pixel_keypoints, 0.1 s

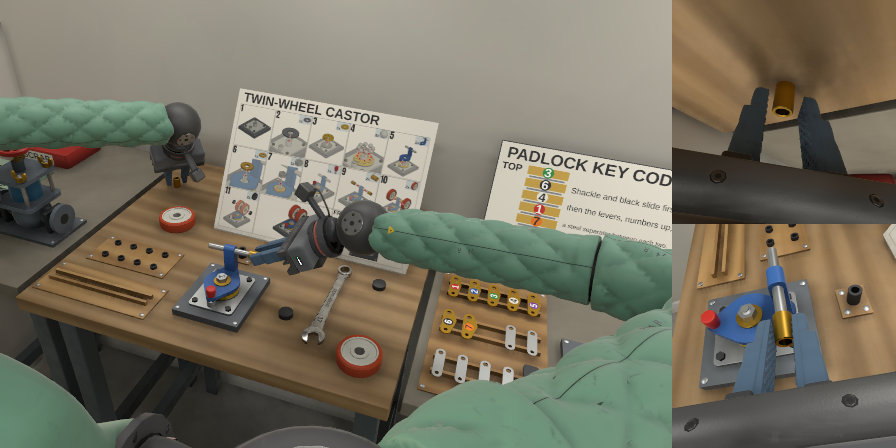R -133 55 945, -86 24 46, 29 -52 80, 15. L -381 -109 1273, -28 46 84, -89 21 -41, 25. Base. Camera 665, 6 -83 -56

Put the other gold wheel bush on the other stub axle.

R478522502418551504425537499 L342391502331436502350431502 B500500500
